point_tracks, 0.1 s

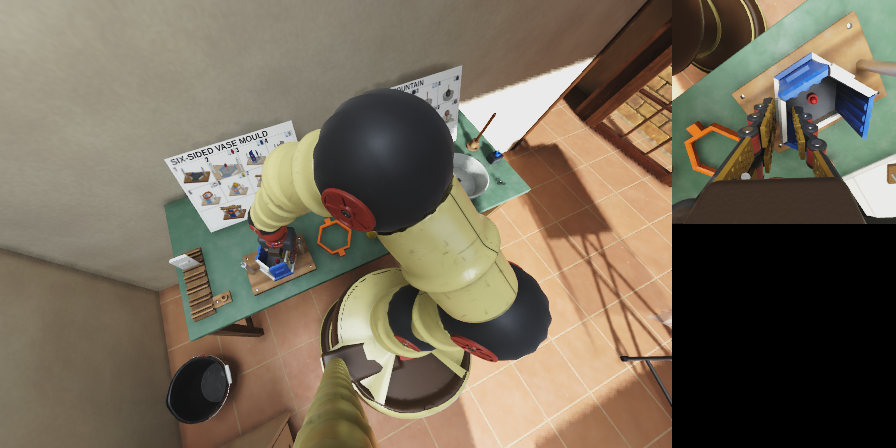R -159 101 824, -1 42 91, -99 -10 4, 21. Camera 903, 0 -42 -91
0: (279.0, 240.9, 0.716)
1: (292.3, 254.8, 0.824)
2: (279.8, 253.4, 0.825)

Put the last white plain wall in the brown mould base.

0: (279.0, 241.0, 0.715)
1: (292.3, 254.8, 0.823)
2: (279.8, 253.5, 0.825)
